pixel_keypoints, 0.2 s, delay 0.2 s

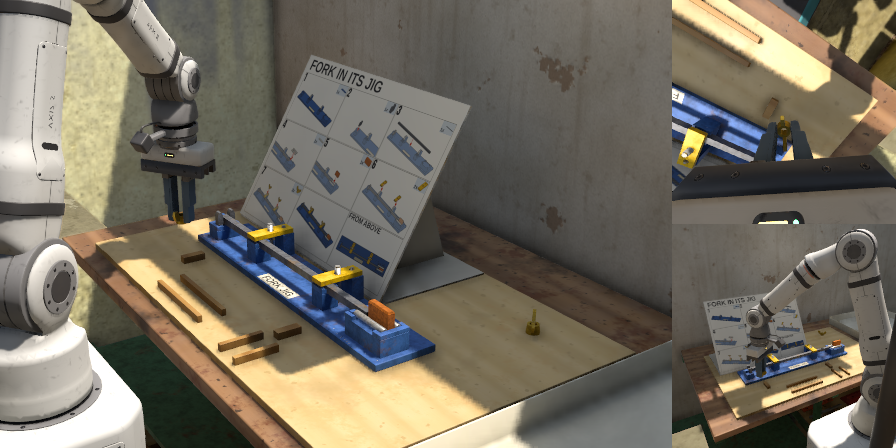R -253 -17 1524, 0 93 37, -93 -14 35, 18. Base. Camera 632, 0 -93 -37

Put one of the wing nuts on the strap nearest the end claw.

R397366485406474488395472482 B500500500
